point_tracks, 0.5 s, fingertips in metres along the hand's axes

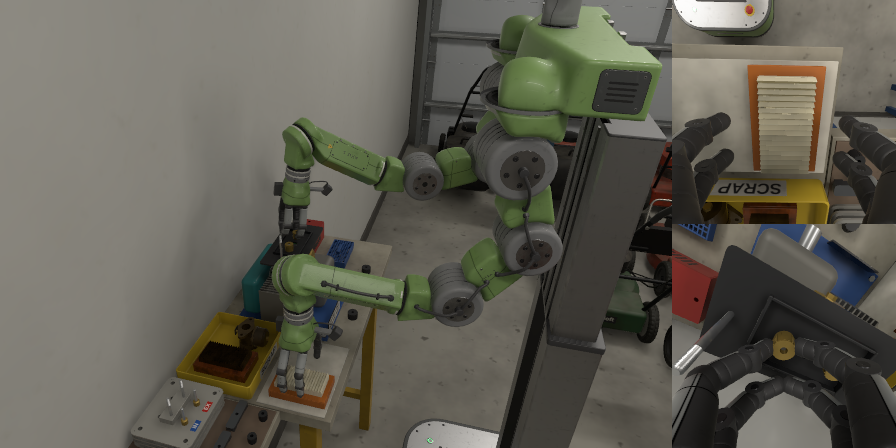R -117 19 1321, -16 87 48, 24 50 -83, 13, tips 18 -14 147, 18 15 146, -18 5 143, -18 -6 143. L -76 315 1121, 0 86 51, -28 49 -83, 95, tips 19 56 147, 18 -55 147, -18 -55 147, -18 55 147. Base. Camera 1771, 0 -86 -51
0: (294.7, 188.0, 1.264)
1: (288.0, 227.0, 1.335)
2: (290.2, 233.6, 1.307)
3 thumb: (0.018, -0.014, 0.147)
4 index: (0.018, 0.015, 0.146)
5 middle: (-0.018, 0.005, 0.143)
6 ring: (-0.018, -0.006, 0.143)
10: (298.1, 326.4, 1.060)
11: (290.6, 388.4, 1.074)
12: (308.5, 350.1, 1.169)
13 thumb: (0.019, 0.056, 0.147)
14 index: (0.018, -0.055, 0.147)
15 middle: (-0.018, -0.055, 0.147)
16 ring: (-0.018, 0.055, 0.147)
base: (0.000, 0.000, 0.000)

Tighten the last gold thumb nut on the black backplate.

0: (294.1, 184.7, 1.260)
1: (284.9, 227.0, 1.318)
2: (297.5, 231.9, 1.298)
3 thumb: (0.018, -0.019, 0.147)
4 index: (0.018, 0.019, 0.147)
5 middle: (-0.018, 0.009, 0.144)
6 ring: (-0.018, -0.011, 0.143)
10: (298.2, 326.3, 1.060)
11: (290.7, 388.3, 1.074)
12: (308.5, 350.0, 1.169)
15 middle: (-0.018, -0.056, 0.147)
